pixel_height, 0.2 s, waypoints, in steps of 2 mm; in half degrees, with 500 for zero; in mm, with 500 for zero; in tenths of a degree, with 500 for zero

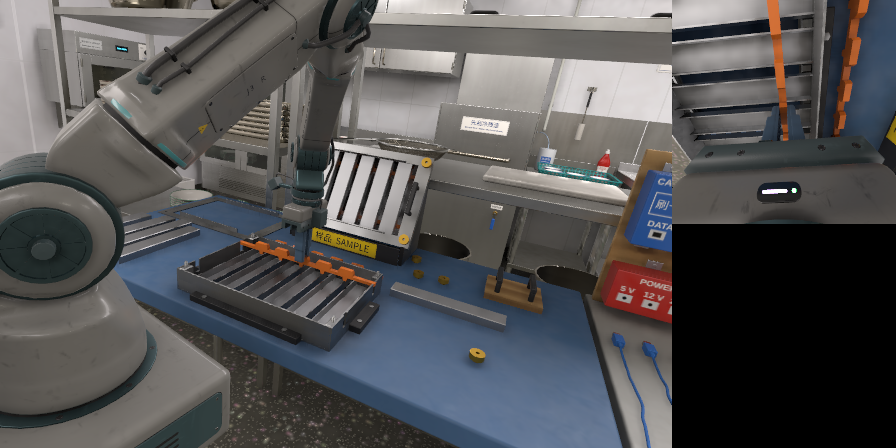R -38 343 769, 0 100 0, 45 0 90, 9. Base. Camera 1221, 3 32 95, 99 -11 0

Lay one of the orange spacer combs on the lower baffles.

R301258434500500500491 B500500500
